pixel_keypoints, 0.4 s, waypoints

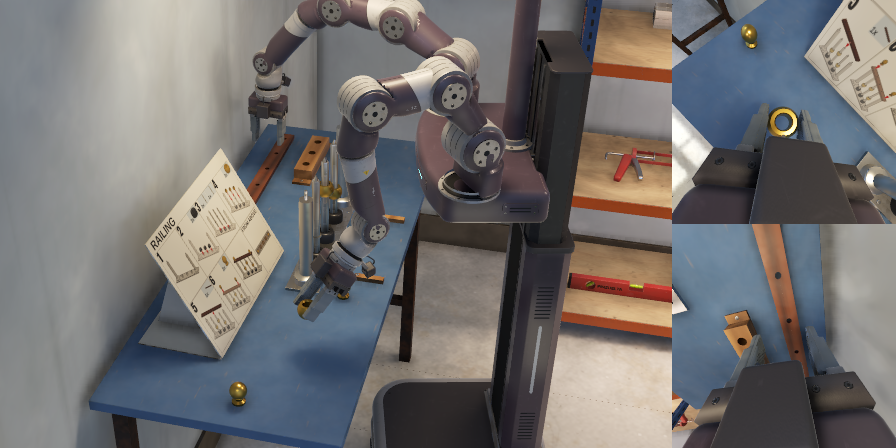R -182 -232 2754, -4 84 54, -96 -19 22, 60. L -62 174 2133, -59 78 19, -39 -49 78, 42. Base. Camera 1415, 1 -84 -54

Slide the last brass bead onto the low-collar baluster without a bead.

R429304506444368506416363505 L518471519481517527482537530 B500500500
